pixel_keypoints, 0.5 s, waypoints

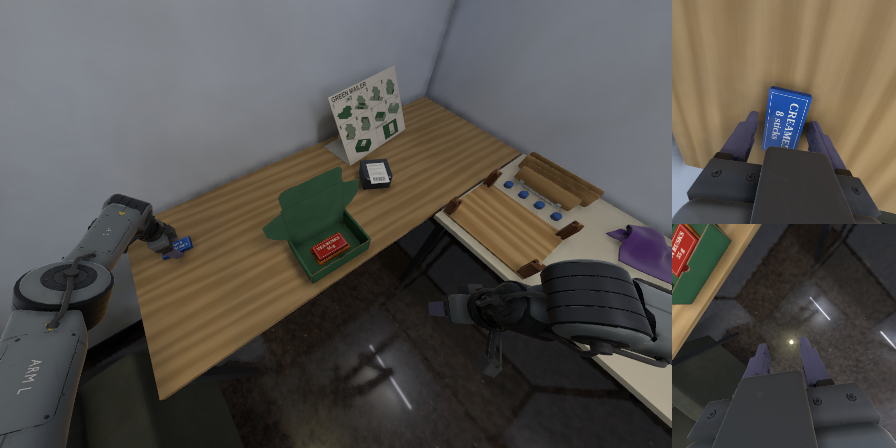R 250 197 518, -12 35 93, 99 7 10, 44. L -587 80 817, -7 42 90, 50 80 -33, 71. Base. Head 0 57. Camera 753, 0 -54 -84

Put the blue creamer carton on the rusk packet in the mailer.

R644626500 L319512503343545505337518500 B500500500 E501500
